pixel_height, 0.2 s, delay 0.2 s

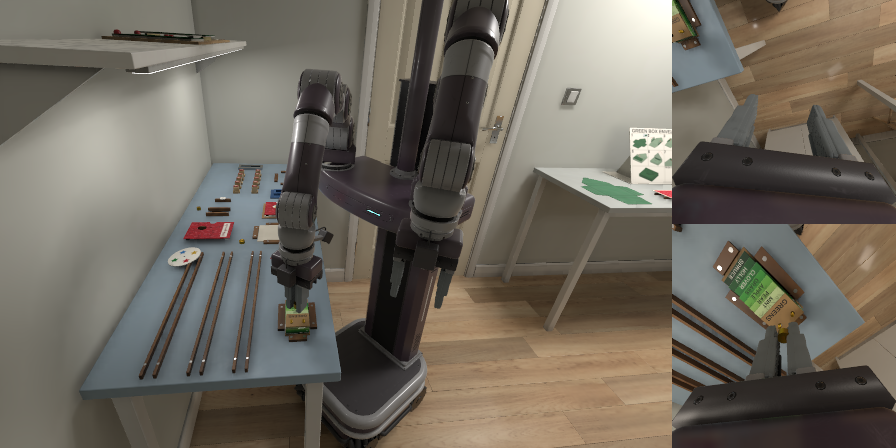R -56 502 558, 0 100 1, 88 0 -48, 14. L 158 366 446, -1 100 -1, 95 1 -32, 62. Base. Camera 586, 3 48 88, 100 -6 0

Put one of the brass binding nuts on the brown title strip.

R297301084499454499494 L416291220 B500500500
